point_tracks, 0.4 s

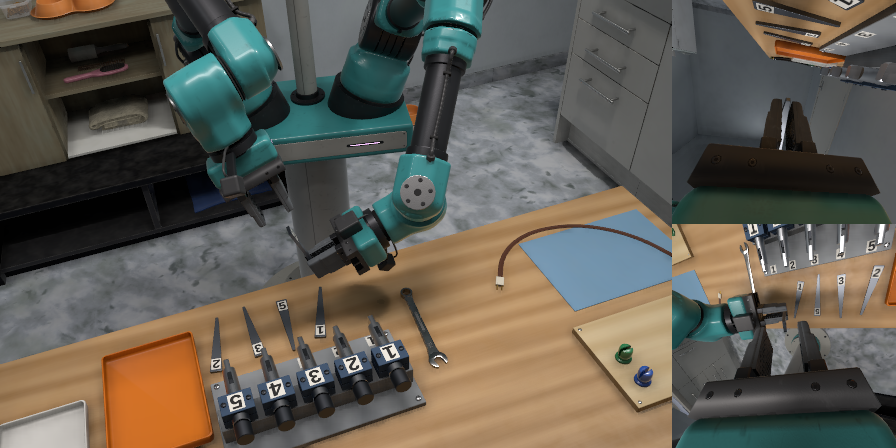R -93 -24 921, 44 77 47, -87 49 1, 34. L -30 62 1021, -86 50 7, 29 60 -75, 10. Camera 832, -7 -76 -65
0: (228.0, 137.7, 0.864)
1: (286.8, 197.3, 0.920)
2: (254.4, 215.5, 0.921)
10: (380.9, 224.4, 1.013)
11: (318.6, 267.8, 1.010)
12: (313.7, 255.9, 1.032)

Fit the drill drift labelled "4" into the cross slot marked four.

0: (230.4, 141.9, 0.872)
1: (290.2, 199.6, 0.928)
2: (258.4, 218.3, 0.929)
10: (379.1, 222.3, 1.011)
11: (315.4, 263.4, 1.008)
12: (311.9, 255.4, 1.023)
